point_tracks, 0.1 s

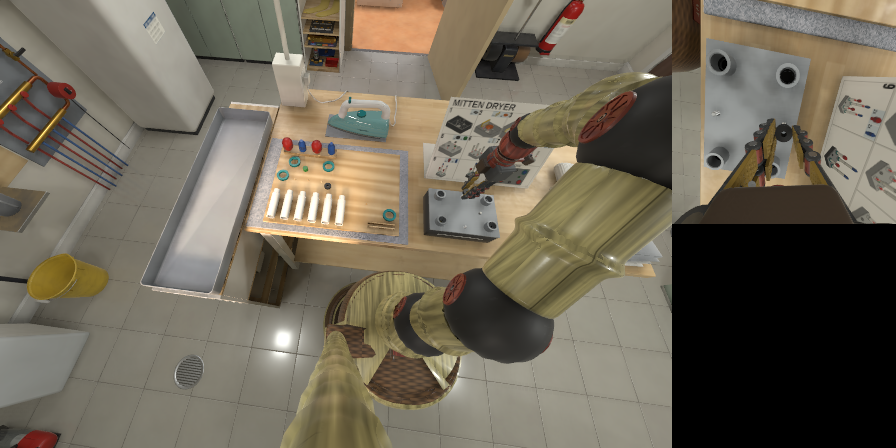R 471 -119 796, 0 38 92, -9 -92 38, 26. Base. Camera 795, 0 -38 -92
0: (489.1, 169.1, 0.685)
1: (469.7, 195.1, 0.787)
2: (465.7, 184.1, 0.805)
base: (0.000, 0.000, 0.000)

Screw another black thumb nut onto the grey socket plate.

0: (486.2, 171.7, 0.698)
1: (466.5, 194.1, 0.805)
2: (464.6, 188.9, 0.813)
